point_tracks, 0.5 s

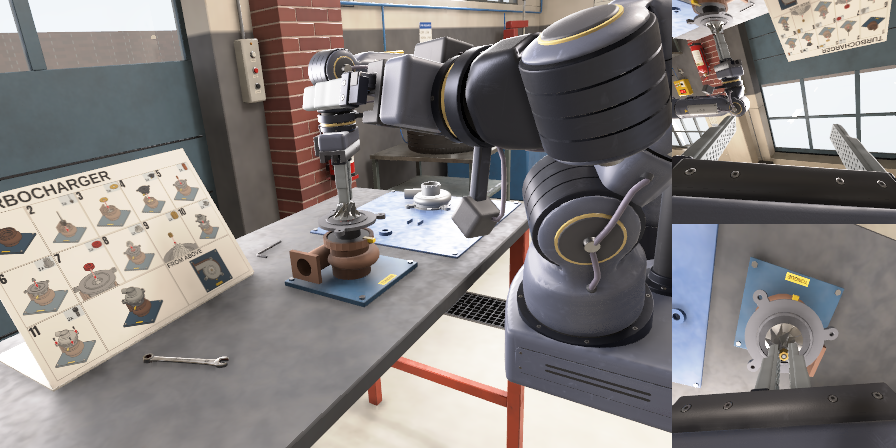R 17 -55 892, 10 94 32, -27 33 -90, 9. L 32 -112 459, -52 -15 84, -85 -2 -53, 110. Base. Camera 394, -10 -94 -32
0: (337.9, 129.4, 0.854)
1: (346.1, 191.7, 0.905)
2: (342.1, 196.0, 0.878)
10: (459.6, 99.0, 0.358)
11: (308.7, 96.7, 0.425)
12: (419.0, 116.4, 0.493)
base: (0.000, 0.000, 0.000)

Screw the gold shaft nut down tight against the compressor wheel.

0: (337.4, 129.4, 0.853)
1: (347.2, 192.4, 0.898)
2: (340.5, 195.2, 0.884)
10: (459.7, 99.1, 0.358)
11: (308.8, 96.6, 0.425)
12: (419.0, 116.5, 0.493)
